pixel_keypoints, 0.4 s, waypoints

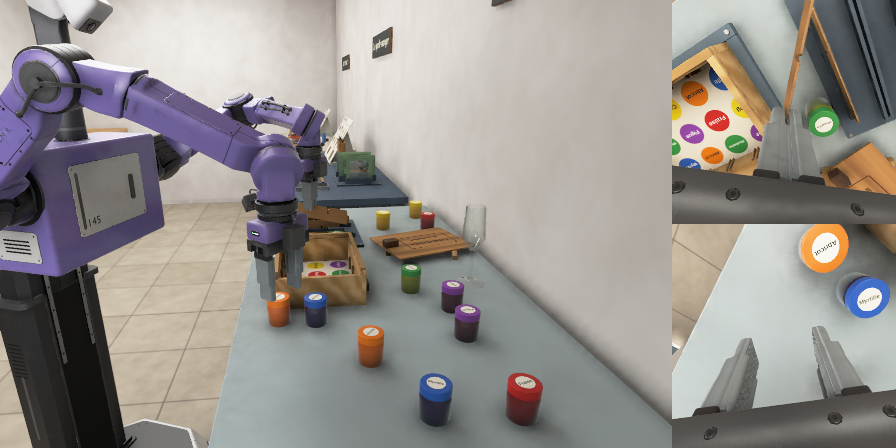R -93 106 747, 1 95 30, 63 -24 74, 51. L -68 -51 1148, 1 95 30, 55 -26 79, 2. Base. Camera 434, -1 -95 -30

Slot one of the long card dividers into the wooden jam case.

R441491500 L468411415473484412467486422
